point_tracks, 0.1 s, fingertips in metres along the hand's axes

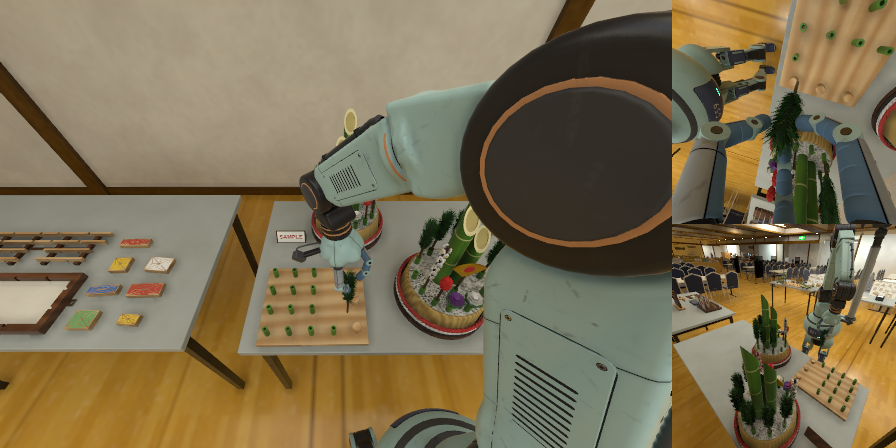R 31 129 590, 18 77 61, 28 -64 72, 32, tips 0 -25 146, 20 12 146, -20 12 146. Base. Camera 817, 0 -68 -73
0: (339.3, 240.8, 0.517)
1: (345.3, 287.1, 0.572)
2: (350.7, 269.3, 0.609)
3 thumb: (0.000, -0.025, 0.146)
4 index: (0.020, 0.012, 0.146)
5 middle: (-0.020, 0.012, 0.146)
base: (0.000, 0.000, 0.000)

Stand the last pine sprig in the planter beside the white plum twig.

0: (358.6, 224.0, 0.515)
1: (363.7, 269.5, 0.575)
2: (366.8, 257.3, 0.602)
3 thumb: (0.000, -0.014, 0.142)
4 index: (0.007, 0.003, 0.139)
5 middle: (-0.007, 0.002, 0.139)
